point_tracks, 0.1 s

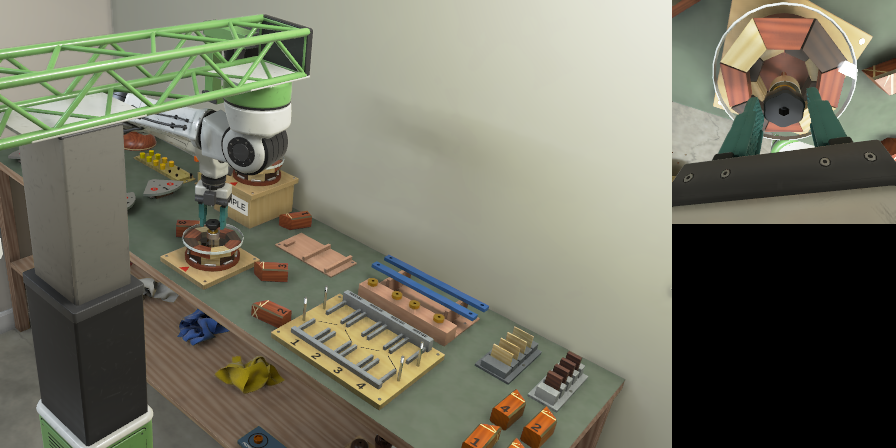R -356 -4 2019, -10 88 47, 99 15 -7, 49. Base. Camera 1126, 10 -87 -48
0: (212.7, 184.3, 1.962)
1: (200.6, 219.9, 2.022)
2: (223.6, 223.4, 2.017)
base: (0.000, 0.000, 0.000)

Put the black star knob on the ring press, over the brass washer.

0: (212.6, 184.3, 1.962)
1: (199.4, 219.7, 2.022)
2: (224.8, 223.6, 2.016)
